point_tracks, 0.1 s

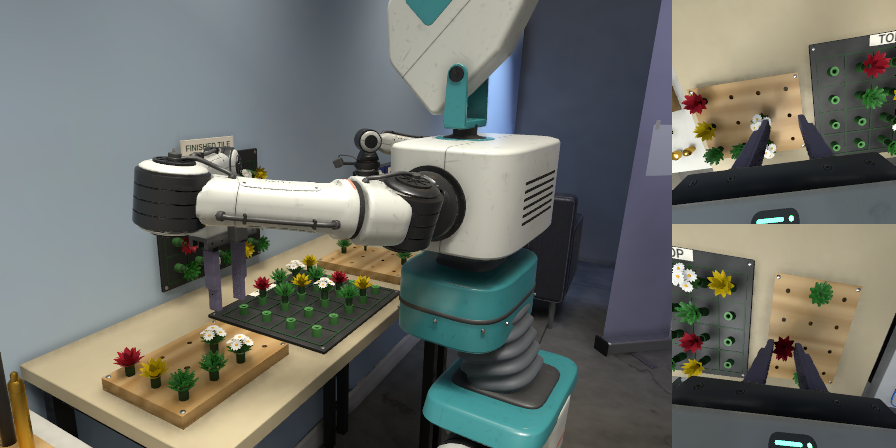R 83 28 1376, 0 97 26, 52 -22 82, 37. L -208 143 949, 0 97 26, 53 -22 82, 53. Base. Camera 489, 0 -97 -25
0: (365.6, 190.7, 1.345)
1: (359.8, 235.4, 1.352)
2: (369.5, 230.7, 1.400)
10: (223.5, 237.4, 0.918)
11: (239.7, 290.8, 0.979)
12: (213.1, 303.8, 0.920)
base: (0.000, 0.000, 0.000)

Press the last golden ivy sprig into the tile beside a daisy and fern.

0: (356.4, 192.6, 1.319)
1: (350.7, 238.1, 1.327)
2: (360.4, 233.4, 1.372)
10: (203.2, 245.5, 0.873)
11: (221.4, 301.2, 0.933)
12: (192.1, 315.3, 0.873)
